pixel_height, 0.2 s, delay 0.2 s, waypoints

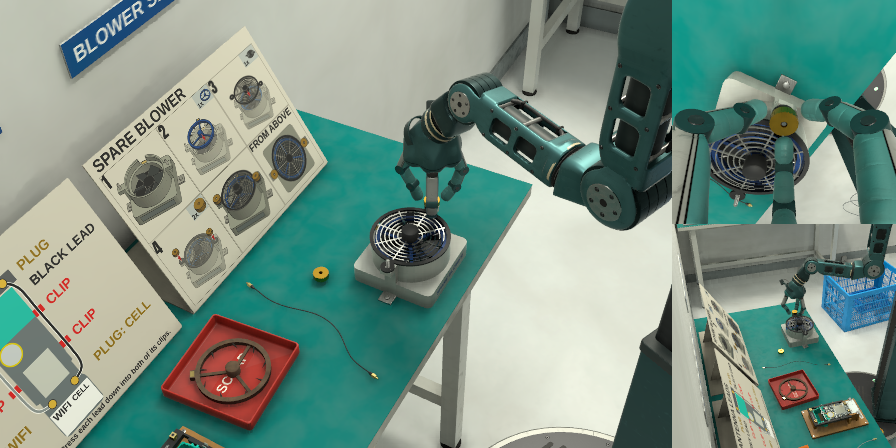R 93 985 1045, 0 100 0, 82 0 -57, 36, tips 0 -26 152, 23 13 152, -23 13 152. Camera 1076, -5 70 71, 100 7 0

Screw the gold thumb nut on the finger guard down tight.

R431198090500429500501t500500500i501500500m500501500
